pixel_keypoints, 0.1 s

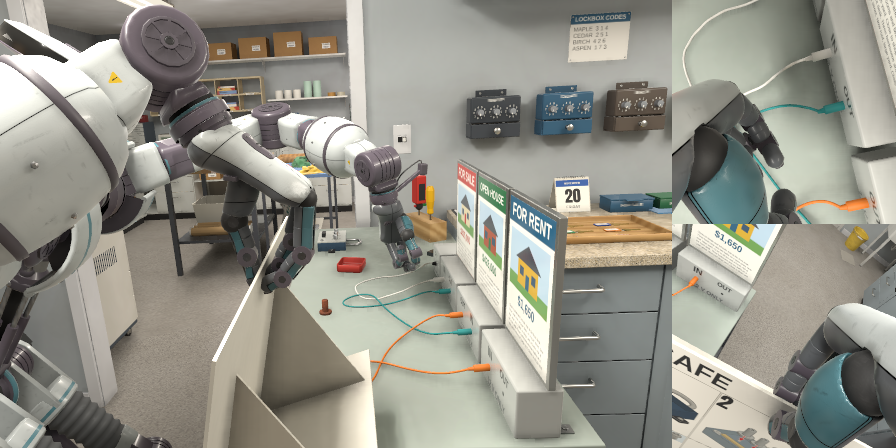R -78 56 547, -8 96 25, 99 9 -4, 0, tips 21 44 152, 29 60 153, 6 62 153. L 182 102 1101, 36 86 -37, 10 -43 -90, 12, tips 24 -35 133, 26 -82 136, 9 -54 93. Base. Camera 517, -5 -97 -25

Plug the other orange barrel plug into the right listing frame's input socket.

R437415502423567501440570501t502529488i499480489m501491495 L556498501578559498574567504t500500500i500501500m500500500 B525531524
